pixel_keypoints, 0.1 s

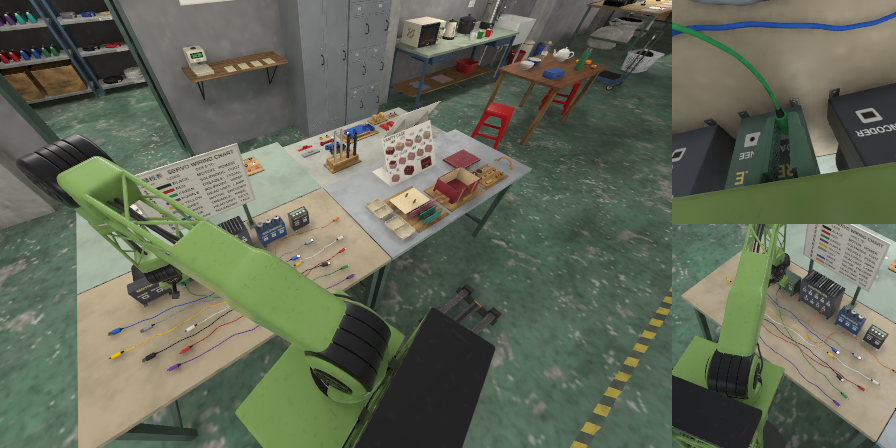R -676 261 1129, -19 41 89, -82 43 -37, 12. Base. Camera 1062, 0 -66 -75

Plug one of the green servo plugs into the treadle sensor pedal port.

R339574505351582502346585507 B500500500
